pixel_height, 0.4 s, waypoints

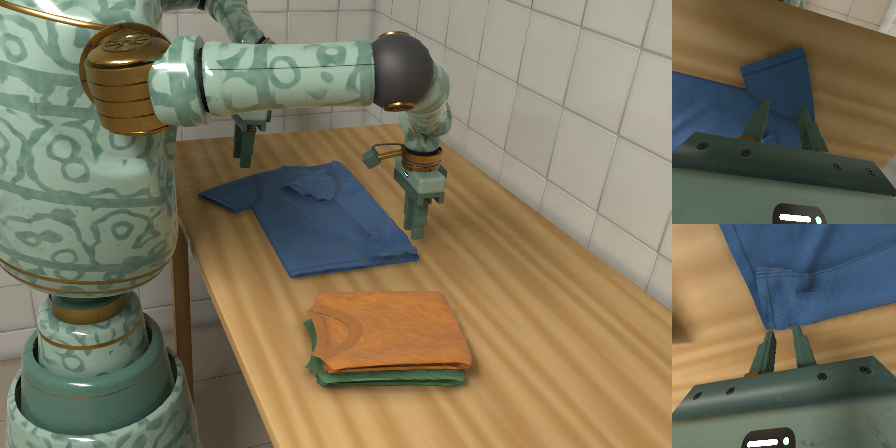R 176 582 1096, 3 100 1, -30 -1 95, 24. L -150 551 1292, -9 99 -4, -37 0 93, 40. Base. Camera 632, 3 47 88, 100 -7 0

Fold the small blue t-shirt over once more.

R355221078504497491503 L219164068499500504497 B500500500
